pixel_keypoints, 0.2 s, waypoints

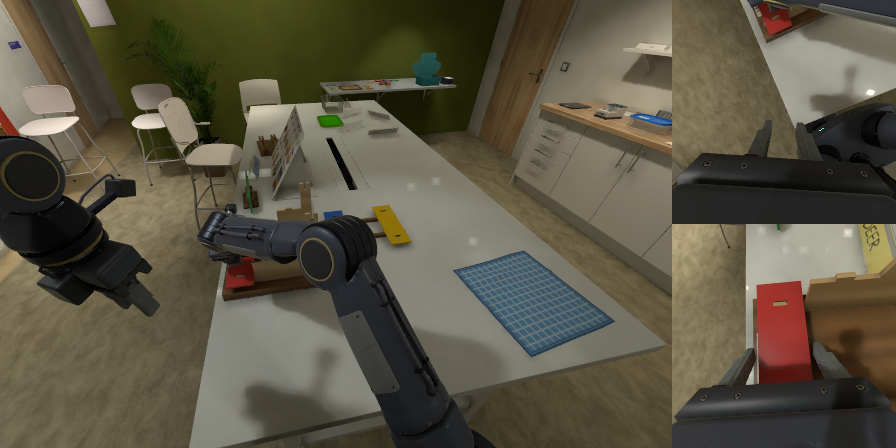R -270 94 792, -10 35 93, 98 -12 15, 83. L -288 114 400, 5 70 71, 96 17 -23, 34. Base. Head -21 38. Camera 619, 0 -79 -61

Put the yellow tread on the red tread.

R396528496387549496424542496 L244538500
